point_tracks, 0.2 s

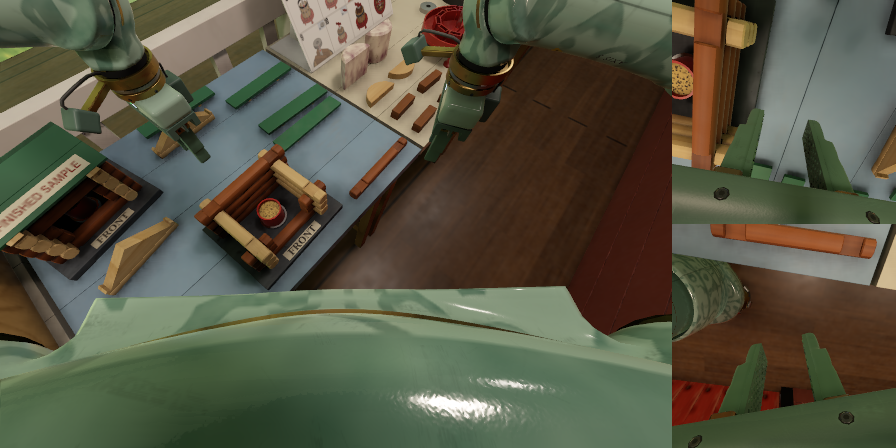R 176 -140 416, 1 39 92, 34 -87 37, 33. L -254 -135 417, 1 39 92, -78 -57 25, 36. Base. Camera 1325, 0 -39 -92
0: (468.8, 80.0, 0.306)
1: (431.0, 155.8, 0.406)
2: (436.4, 133.7, 0.426)
10: (140.7, 84.6, 0.307)
11: (183.0, 139.9, 0.424)
12: (202.7, 155.2, 0.410)
base: (0.000, 0.000, 0.000)

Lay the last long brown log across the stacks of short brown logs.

0: (458.3, 81.3, 0.318)
1: (426.2, 154.9, 0.418)
2: (426.8, 132.7, 0.439)
10: (121.9, 71.9, 0.326)
11: (166.9, 128.0, 0.443)
12: (185.4, 142.4, 0.430)
